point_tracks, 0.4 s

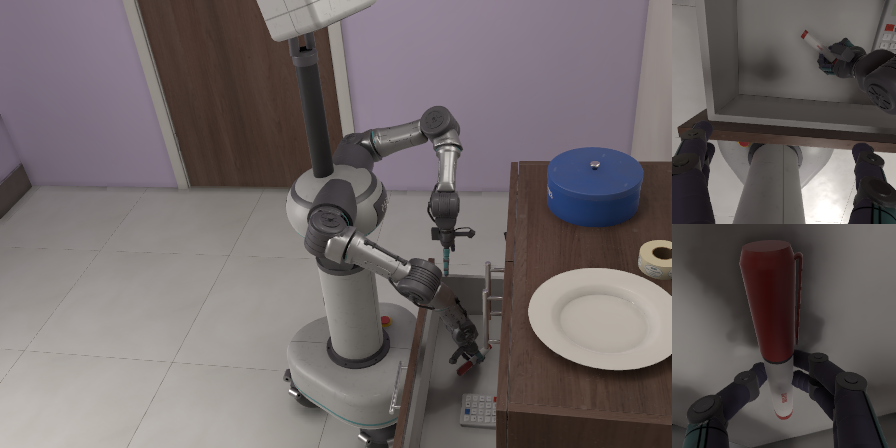R 364 356 1951, 34 60 73, -74 -31 60, 12, tips 0 -15 96, 8 9 97, -8 8 97. L 288 93 1887, 13 81 57, -22 59 -78, 83, tips 0 50 96, 8 -49 97, -8 -49 97. Camera 1485, -13 -81 -57
0: (462.9, 335.1, 1.864)
1: (477.5, 359.8, 1.942)
2: (467.4, 354.8, 1.961)
3: (0.000, -0.015, 0.096)
4: (0.008, 0.009, 0.097)
5: (-0.008, 0.008, 0.097)
10: (445.3, 221.2, 1.818)
11: (445.2, 272.0, 1.847)
12: (449.2, 246.7, 1.927)
13: (0.000, 0.050, 0.096)
14: (0.008, -0.049, 0.097)
15: (-0.008, -0.049, 0.097)

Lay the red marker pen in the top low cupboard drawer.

0: (463.1, 340.3, 1.873)
1: (477.6, 364.6, 1.950)
2: (467.9, 359.8, 1.969)
3: (0.000, -0.015, 0.095)
4: (0.008, 0.010, 0.097)
5: (-0.008, 0.009, 0.097)
10: (445.2, 221.2, 1.818)
11: (445.2, 272.0, 1.847)
12: (449.2, 246.8, 1.927)
